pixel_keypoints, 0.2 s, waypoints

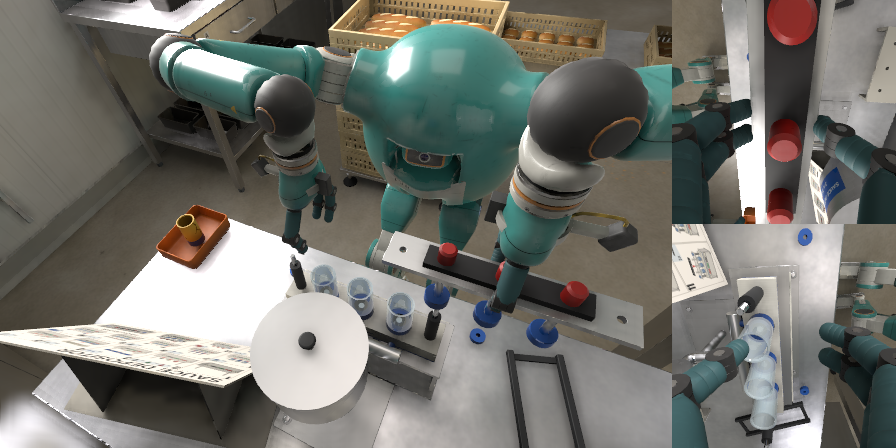R -39 9 632, 9 64 76, 42 -72 55, 57, tips 0 -38 145, 12 36 146, -12 37 147. L 201 67 451, 10 63 77, -43 72 -54, 45, tips 0 31 145, 12 -31 146, -12 -31 146. Base. Camera 765, -9 -63 -77

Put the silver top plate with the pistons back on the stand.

R441403560444506552466457553t500499500i500500500m500501500 L628455553606578553617531533t500462484i500533488m500533487 B500500500
